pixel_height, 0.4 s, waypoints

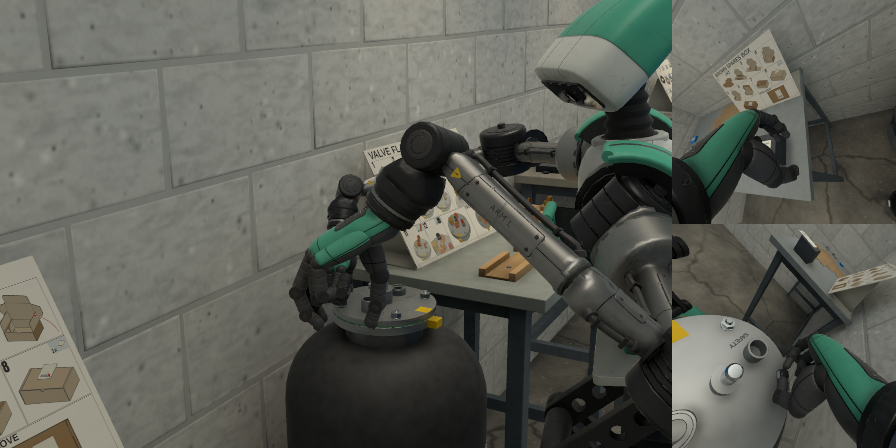R -3 536 1425, 2 100 0, -35 0 -94, 6, tips 17 32 106, 18 61 108, 7 45 63, -11 42 56, -22 42 51. L 1 335 850, 1 100 1, 98 -1 -17, 44, tips 15 -17 125, 24 -76 125, 6 -77 125, -10 -40 66, -22 -39 60. Base. Camera 567, -1 26 97, 100 3 0

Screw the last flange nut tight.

R341300035500411500507t500496500i499506499m500499506r500498504l500499503 L344315231500500500499t500500500r500500500l500500499
